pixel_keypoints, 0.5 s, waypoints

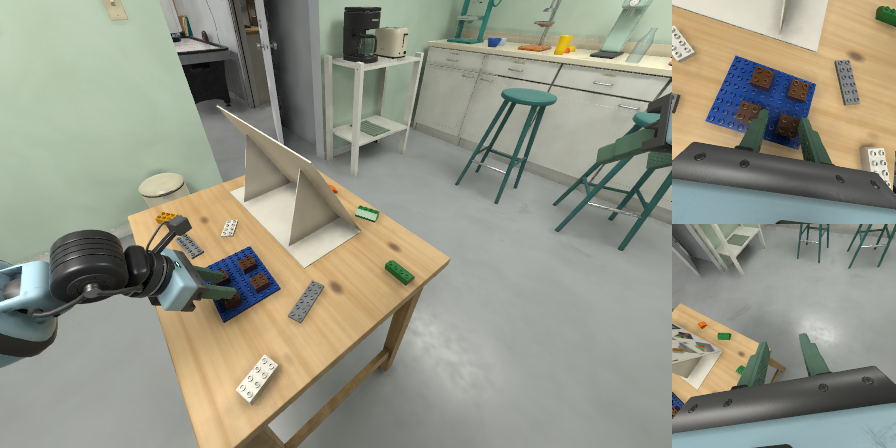R 358 -81 300, 17 3 98, 97 15 -18, 42. L -226 120 496, 41 32 85, 70 48 -52, 42. Base. Camera 479, 0 -74 -67

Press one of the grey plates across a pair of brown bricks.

R906326501 L321536548382550588352543542 B500500500
